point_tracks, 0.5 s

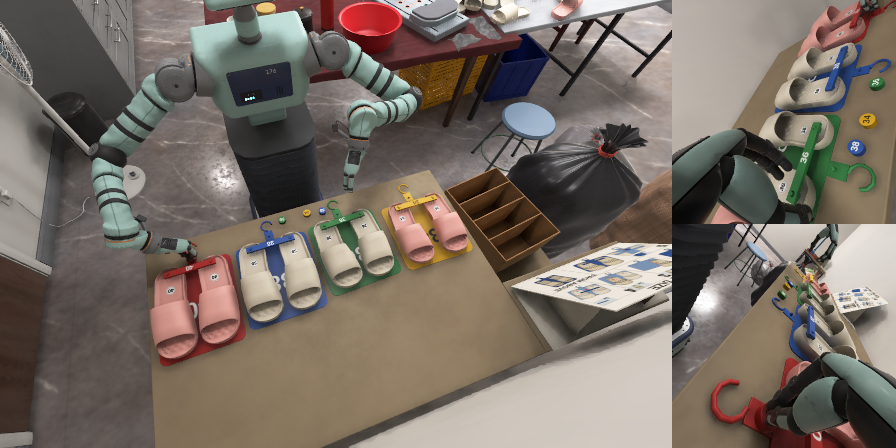R -453 98 969, 2 52 86, 100 -7 2, 0, tips 12 34 105, 18 41 105, 4 42 105. L 42 -132 989, 0 50 86, 18 -85 50, 37, tips 12 -14 104, 18 -64 106, 3 -64 105. Base. Camera 1715, 0 -50 -86
0: (170.1, 236.0, 0.866)
1: (184.9, 254.9, 0.969)
2: (191.5, 254.5, 0.969)
3: (0.012, 0.034, 0.105)
4: (0.018, 0.041, 0.105)
5: (0.004, 0.042, 0.105)
10: (350.2, 154.8, 0.886)
11: (349.8, 174.1, 1.003)
12: (346.9, 188.4, 0.975)
13: (0.012, -0.014, 0.104)
14: (0.018, -0.064, 0.106)
15: (0.003, -0.064, 0.105)
base: (0.000, 0.000, 0.000)

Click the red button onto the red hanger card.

0: (168.0, 234.7, 0.854)
1: (183.5, 253.7, 0.957)
2: (190.1, 253.3, 0.958)
3: (0.014, 0.045, 0.102)
4: (0.017, 0.035, 0.103)
5: (0.004, 0.038, 0.104)
10: (345.1, 159.4, 0.890)
11: (345.4, 178.0, 1.008)
12: (342.4, 192.4, 0.979)
14: (0.018, -0.064, 0.105)
15: (0.003, -0.065, 0.105)
